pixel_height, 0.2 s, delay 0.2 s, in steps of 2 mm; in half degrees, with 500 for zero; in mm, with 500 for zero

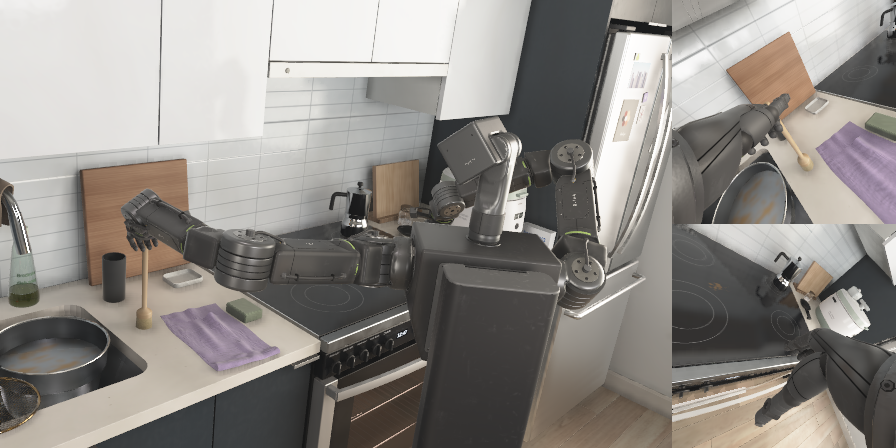R 309 616 1621, 0 100 0, 0 0 100, 81, tips 13 -10 103, 18 89 104, 3 90 105, -11 90 102, -24 88 86. L -336 600 1376, 18 95 25, 49 14 -86, 0, tips 54 -81 67, 19 -68 88, 4 -71 93, -11 -66 89, -26 -58 77. Camera 1739, 4 33 94, 99 -11 0

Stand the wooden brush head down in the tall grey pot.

R425250561500500500500 L150254567518464485500t501499500m500500500r500500500l500500500
